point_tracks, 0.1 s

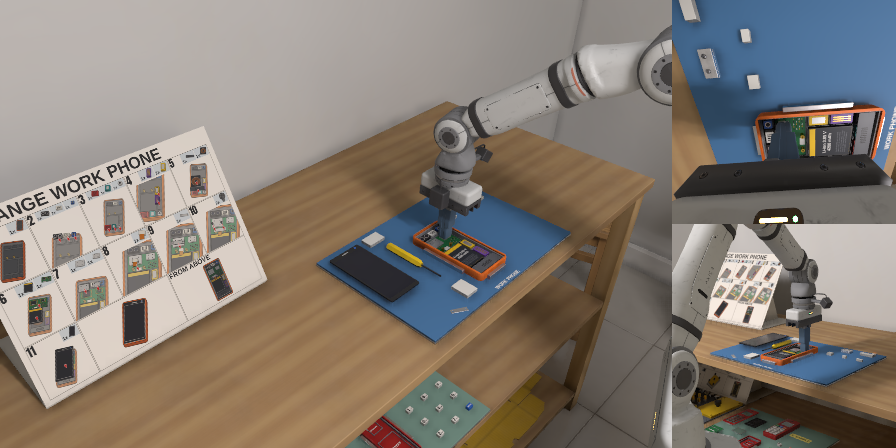R 217 14 1280, -1 81 58, 70 42 -58, 0. Camera 775, 0 -82 -58
0: (450.9, 178.4, 1.210)
1: (440.1, 227.9, 1.286)
2: (448.2, 232.2, 1.274)

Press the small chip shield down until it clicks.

0: (450.6, 180.7, 1.214)
1: (440.3, 230.0, 1.289)
2: (448.3, 234.3, 1.277)
